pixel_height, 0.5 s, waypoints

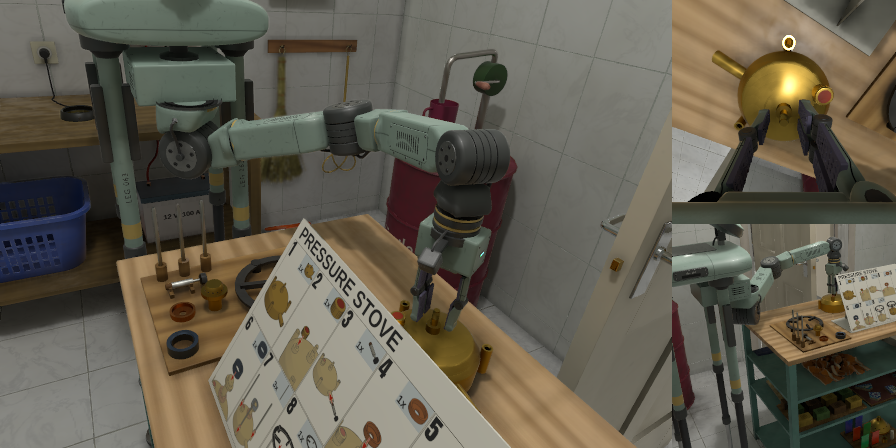R 184 446 551, 0 100 0, -81 0 59, 36. Base. Camera 563, 4 49 87, 100 -7 0

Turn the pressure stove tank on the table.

R434319101500500500500 B500500500
